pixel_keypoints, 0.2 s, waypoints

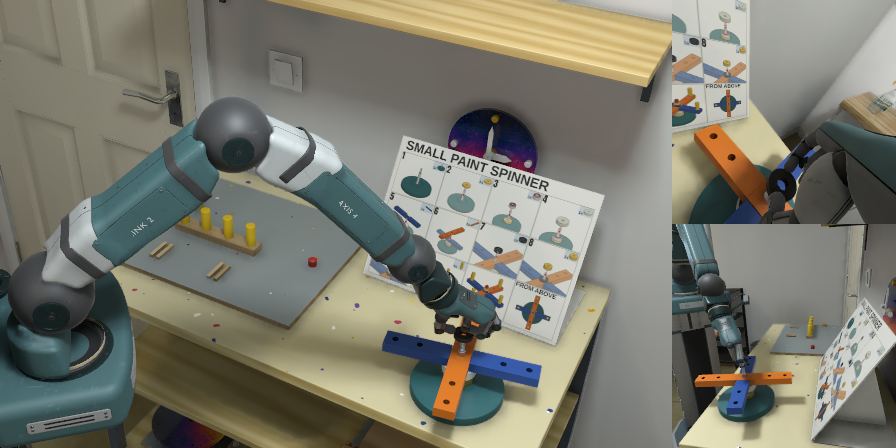R 218 191 1480, -5 67 74, 100 9 -1, 17, tips 17 24 107, 17 68 108, 7 45 63. Camera 1135, 2 -82 -57

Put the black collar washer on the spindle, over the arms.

R637606503616668503634670503t499501499i500497499m500499502
